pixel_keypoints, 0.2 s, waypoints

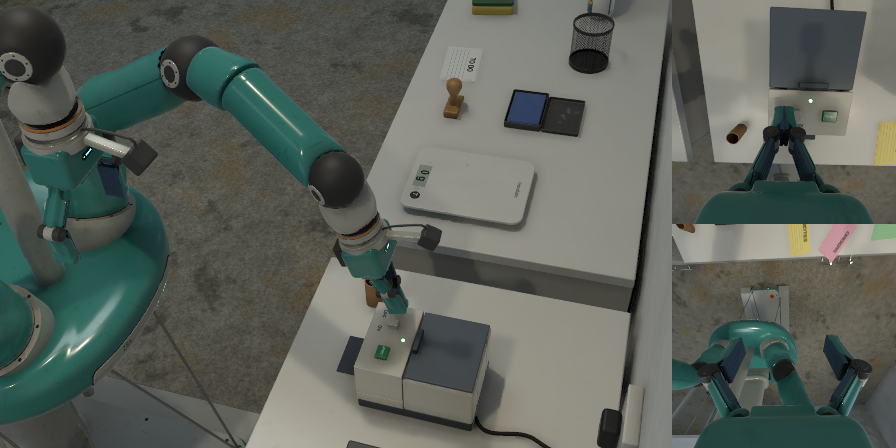R -268 2 967, 8 71 70, -32 68 -66, 96. L 87 113 1254, 37 73 57, -32 68 -66, 0. Camera 1094, -8 -71 -70

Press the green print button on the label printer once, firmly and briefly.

R227376500 L523537481551635482555618482
